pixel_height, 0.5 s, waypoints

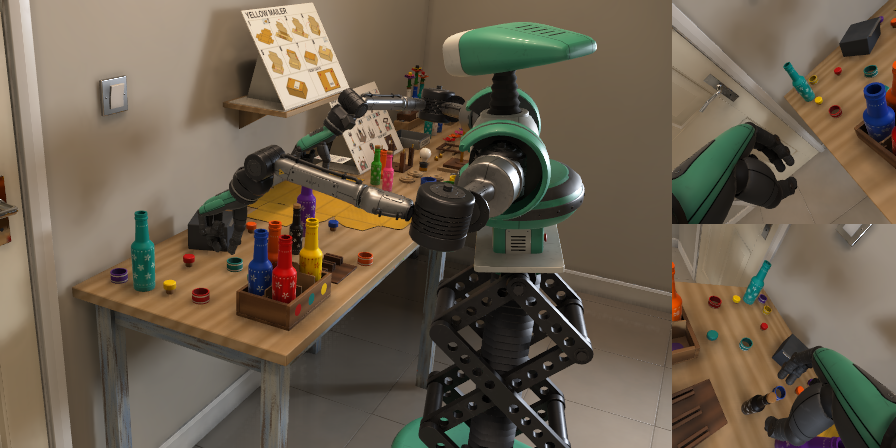R -39 596 1850, 0 100 0, -100 0 -8, 51, tips 15 14 125, 24 79 125, 7 79 126, -10 40 66, -21 40 59. L -186 579 1340, -1 100 0, 84 1 -55, 13, tips 15 -33 124, 24 -61 125, 6 -61 125, -10 -40 66, -21 -40 59. Base. Camera 822, 2 36 93, 100 -5 0

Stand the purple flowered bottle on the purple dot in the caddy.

R307160220501506500499t500501500i500500500m500500500r500500499l500500500 L225245242t500501500m500500500r500500500l500500500 B500500500
